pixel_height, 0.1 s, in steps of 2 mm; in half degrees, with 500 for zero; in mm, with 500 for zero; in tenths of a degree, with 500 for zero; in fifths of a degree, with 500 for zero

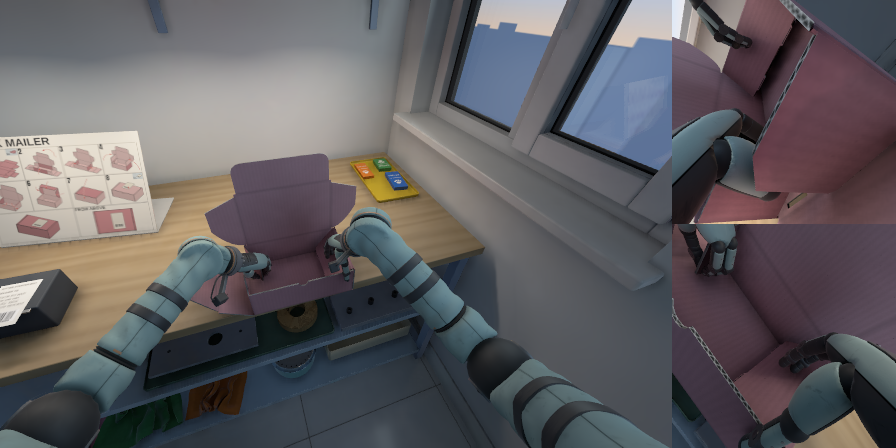R 12 509 449, 2 100 0, -49 1 87, 75, tips 14 -4 105, 20 80 106, 4 86 105. L -191 564 459, -12 95 30, -84 6 -53, 0, tips 15 -36 102, 16 -45 103, 5 -45 103. Base. Head -7 33. Camera 1378, 1 64 76, 100 -2 0

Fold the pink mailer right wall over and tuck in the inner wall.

R338267429487505491484t499504501i498502500m500493502 L258278400499500501501t503473484i499519490m500507497 B500500500
